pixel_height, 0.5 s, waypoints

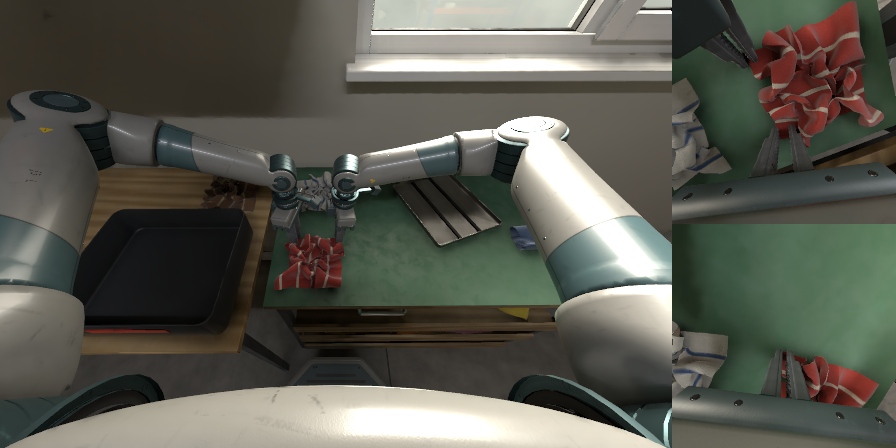R 9 601 415, -7 100 0, 13 1 -99, 7. L -130 601 406, 0 100 -4, -22 -4 -97, 18. Base. Head 0 52. Camera 616, 0 79 61, 100 0 0

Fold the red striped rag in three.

R338236012499500500501 L292238013504499495509 B500500500 E501500
